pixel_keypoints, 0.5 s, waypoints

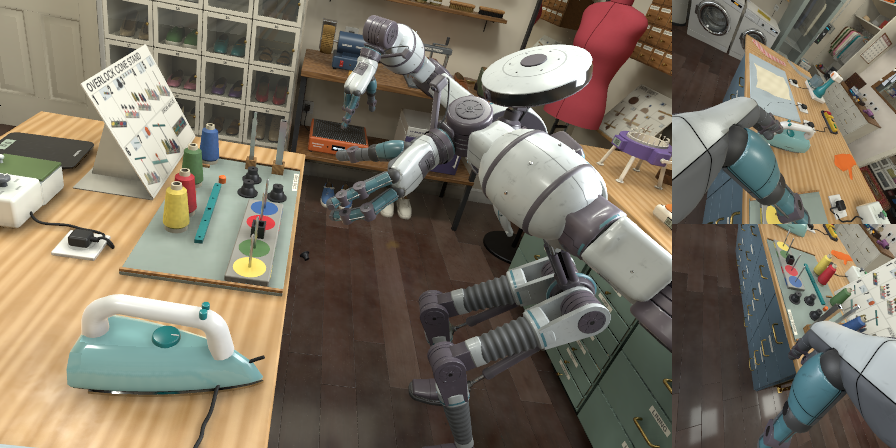R 70 -340 1522, -3 75 67, -63 50 -59, 85, tips 22 -14 152, 22 129 153, 8 54 93. L 10 -77 834, -95 15 26, 9 -69 72, 119, tips 21 14 152, 30 -130 154, 6 -130 154. Base. Camera 1523, 18 -84 -51

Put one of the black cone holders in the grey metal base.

R524283500532327502510347498t500500500i500500500m500500500 L574413500 B500412500
